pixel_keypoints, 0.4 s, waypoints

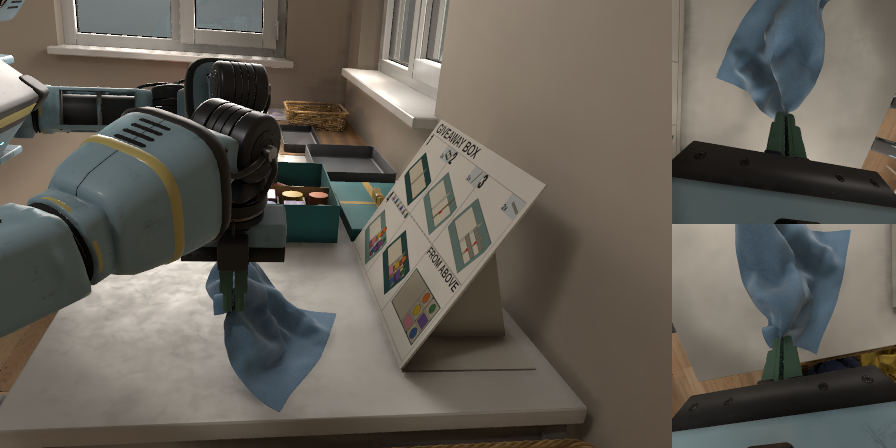R -122 89 677, -10 83 55, 99 2 16, 2. L -146 10 845, -3 99 16, -99 -1 -16, 2. Base. Camera 444, 7 -93 -35

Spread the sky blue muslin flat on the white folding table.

R372422518363550518385550518 L384337526375456527393456528 B500500500
